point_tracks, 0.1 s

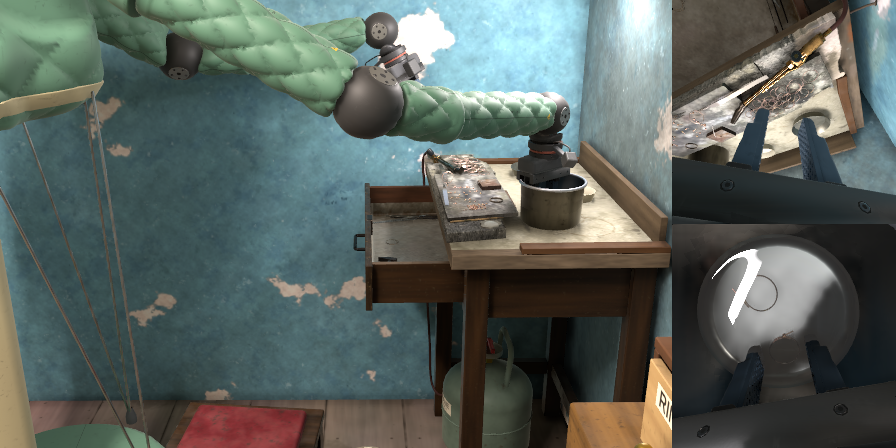R 436 -29 1669, 3 94 34, -84 21 -51, 39. L 209 -292 1945, 49 85 20, 61 -50 61, 30. Camera 575, -3 -94 -34
0: (543.7, 154.6, 1.628)
1: (549.7, 206.5, 1.684)
2: (530.2, 212.1, 1.654)
10: (396.5, 62.1, 1.921)
11: (424.9, 101.2, 1.960)
12: (413.9, 109.4, 1.929)

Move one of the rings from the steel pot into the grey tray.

0: (543.1, 159.7, 1.631)
1: (542.7, 213.2, 1.678)
2: (536.1, 215.1, 1.668)
10: (396.8, 62.0, 1.921)
11: (425.1, 101.1, 1.960)
12: (414.0, 109.3, 1.929)
